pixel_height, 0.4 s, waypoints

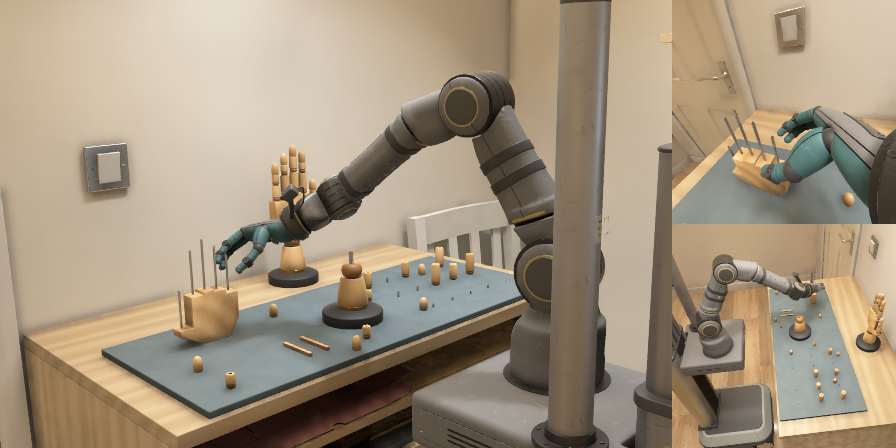R -189 340 1273, -59 62 -52, -66 0 75, 44, tips 13 11 104, 20 68 106, 5 68 105. Base. Camera 474, -1 21 98, 100 3 0

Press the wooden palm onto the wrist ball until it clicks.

R219287097500500500496t500503500i500497500m501497500 B500500500
